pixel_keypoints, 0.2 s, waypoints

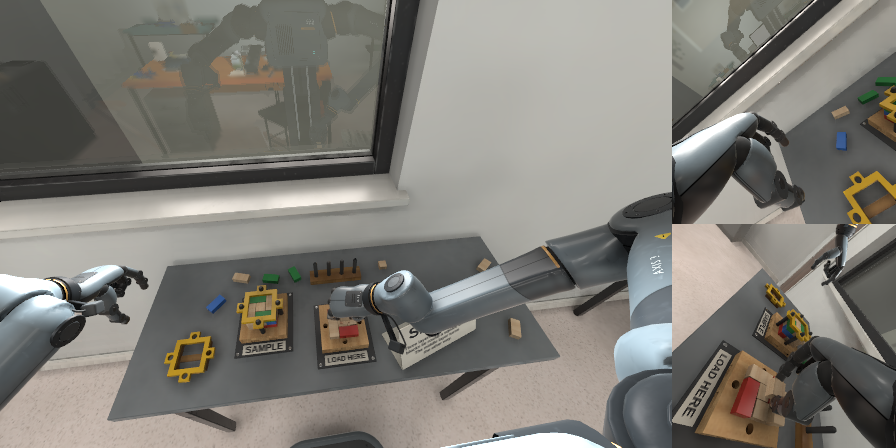R 19 227 649, -2 49 87, -99 -13 5, 10, tips 17 27 123, 25 61 125, 6 45 63, -14 43 56. L -446 166 562, 1 69 73, 12 72 -68, 40, tips 17 -7 124, 27 -85 125, 6 -43 75, -13 -41 66. Base. Camera 1518, 0 -69 -72

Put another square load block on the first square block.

R508618506510635505502633504t503512497i499489496m500500500r500500500 L257567500289634496302592504t500501500i500500500m500500500r500500500
